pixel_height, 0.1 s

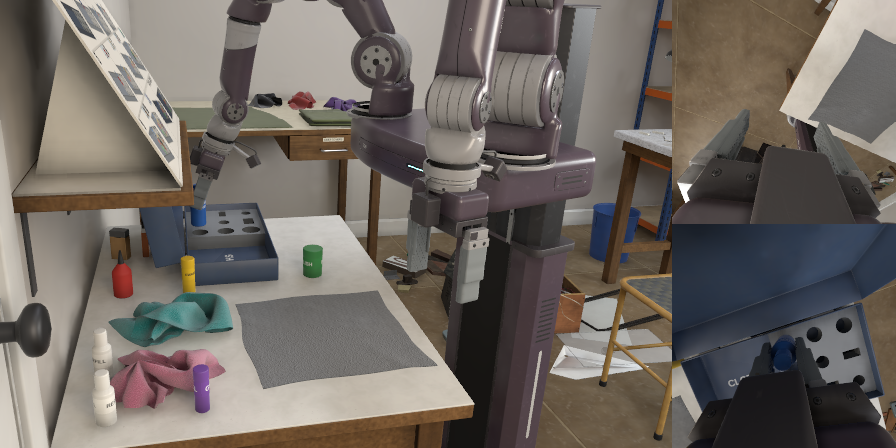R -294 463 1385, -34 94 -3, -9 0 100, 33. L 148 352 772, 0 100 0, -49 0 87, 94. Base. Camera 574, 1 35 94, 100 -3 0

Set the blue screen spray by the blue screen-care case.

R196204099500500501496 L441275222
